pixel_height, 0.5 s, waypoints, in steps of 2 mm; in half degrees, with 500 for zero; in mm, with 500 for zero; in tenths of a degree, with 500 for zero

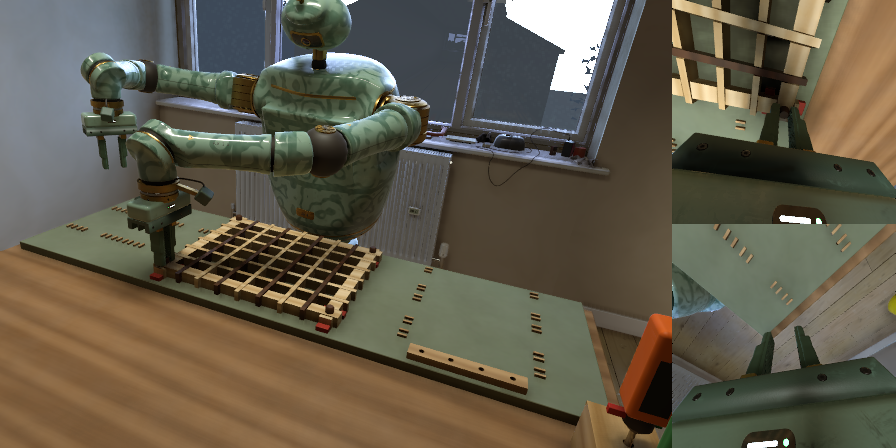R -523 326 1048, 0 100 -1, -79 0 -61, 30. L -292 402 729, -1 100 0, -36 0 -93, 14. Base. Camera 1231, 3 39 92, 100 -8 0

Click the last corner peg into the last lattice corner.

R113162452500500500500 L164259412500500500511 B500500500
